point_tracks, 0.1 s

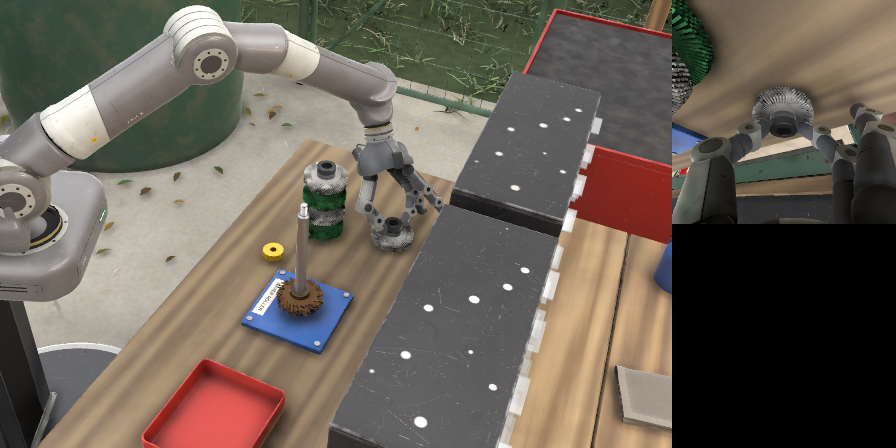R 120 -8 1537, 18 94 28, 86 -29 43, 34, tips 0 -30 176, 30 95 177, 0 27 178, -30 108 170. Camera 1012, 7 -77 -64
0: (383.0, 164.2, 1.504)
1: (381.4, 223.1, 1.526)
2: (402.4, 215.8, 1.549)
3: (0.000, -0.030, 0.176)
4: (0.030, 0.095, 0.177)
5: (0.000, 0.027, 0.178)
6: (-0.030, 0.108, 0.170)

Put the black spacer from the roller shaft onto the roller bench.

0: (383.0, 164.1, 1.504)
1: (380.6, 223.3, 1.525)
2: (403.3, 215.4, 1.550)
3: (0.000, -0.034, 0.176)
4: (0.030, 0.095, 0.176)
5: (0.000, 0.029, 0.178)
